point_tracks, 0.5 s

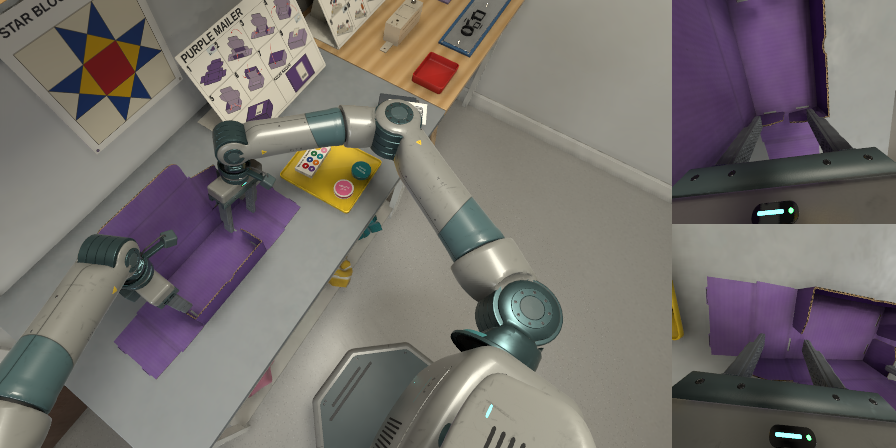R -247 -18 946, -15 56 82, -55 64 -54, 70. L -374 159 831, -3 41 91, 80 55 -22, 84. Base. Camera 911, 1 -41 -91
0: (235.9, 186.4, 0.848)
1: (251.1, 205.4, 0.970)
2: (227.0, 227.3, 0.922)
10: (146.7, 279.2, 0.721)
11: (186.3, 307.1, 0.819)
12: (154.2, 280.0, 0.842)
base: (0.000, 0.000, 0.000)

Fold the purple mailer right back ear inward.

0: (264.5, 152.7, 0.900)
1: (268.5, 178.8, 1.018)
2: (247.0, 194.9, 0.958)
10: (149.5, 280.4, 0.733)
11: (189.0, 308.1, 0.830)
12: (157.2, 281.1, 0.855)
